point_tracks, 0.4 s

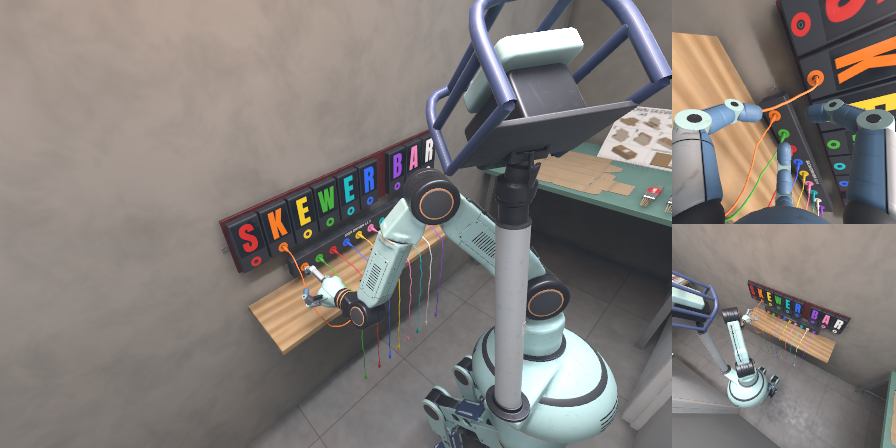R -81 180 1004, -65 -20 73, 45 -88 15, 53, tips 0 -35 136, 30 17 136, -30 18 136. Base. Camera 1661, -10 -82 -56
0: (333.9, 292.8, 0.916)
1: (304.5, 289.5, 0.999)
2: (315.0, 268.7, 1.010)
3: (0.000, -0.035, 0.136)
4: (0.030, 0.017, 0.136)
5: (-0.030, 0.018, 0.136)
base: (0.000, 0.000, 0.000)

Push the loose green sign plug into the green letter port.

0: (353.2, 314.4, 0.908)
1: (323.7, 314.7, 0.993)
2: (329.9, 291.9, 1.003)
